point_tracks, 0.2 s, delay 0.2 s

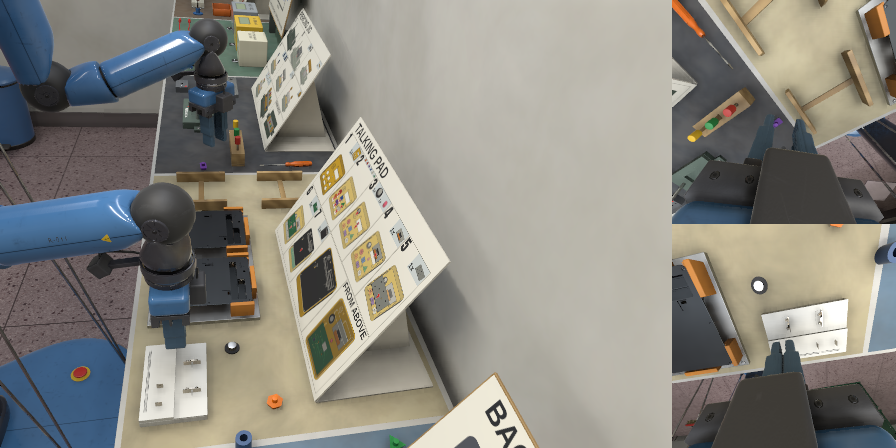R -236 165 759, -12 80 59, 21 60 -77, 6. L -276 -198 1178, -8 80 60, -54 46 -70, 28. Base. Camera 667, 12 -80 -58
0: (168.8, 275.2, 0.688)
1: (174.9, 328.8, 0.769)
2: (174.4, 342.4, 0.749)
10: (210.8, 86.1, 1.106)
11: (206.3, 140.1, 1.161)
12: (221.2, 132.8, 1.194)
base: (0.000, 0.000, 0.000)

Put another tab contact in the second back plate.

0: (149.0, 309.1, 0.651)
1: (157.3, 361.7, 0.732)
2: (156.2, 378.1, 0.710)
